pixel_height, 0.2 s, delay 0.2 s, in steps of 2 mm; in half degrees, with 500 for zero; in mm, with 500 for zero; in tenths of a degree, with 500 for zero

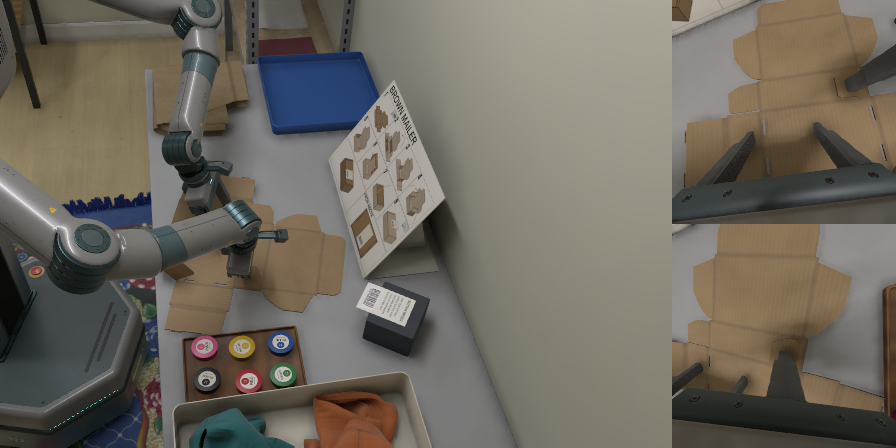R -96 1292 994, 2 97 25, -8 25 -96, 0. L -158 1294 1137, 35 94 -3, -8 0 -100, 108. Base. Camera 2092, 7 74 67, 100 -9 0

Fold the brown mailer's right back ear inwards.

R245273407497467492500 L225229391500502501501 B500500500
